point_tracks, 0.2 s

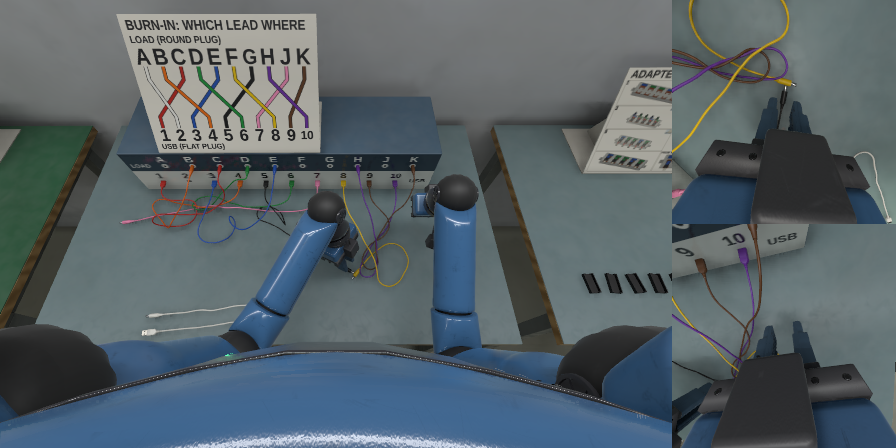R 222 -32 808, 0 10 99, 100 0 0, 26. L 24 97 801, 19 56 80, -53 75 -40, 21. Base. Head 0 62. Camera 803, 0 -47 -88
0: (436.3, 202.7, 0.688)
1: (412.2, 210.5, 0.807)
2: (430.0, 210.5, 0.808)
10: (335.5, 236.1, 0.704)
11: (340.3, 267.2, 0.793)
12: (348.4, 254.6, 0.809)
base: (0.000, 0.000, 0.000)
head: (0.001, 1.082)

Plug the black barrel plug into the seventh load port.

0: (436.3, 202.7, 0.688)
1: (412.2, 210.5, 0.807)
2: (430.0, 210.5, 0.807)
10: (336.0, 240.5, 0.724)
11: (340.5, 270.5, 0.812)
12: (348.5, 258.1, 0.828)
head: (-0.001, 1.081)
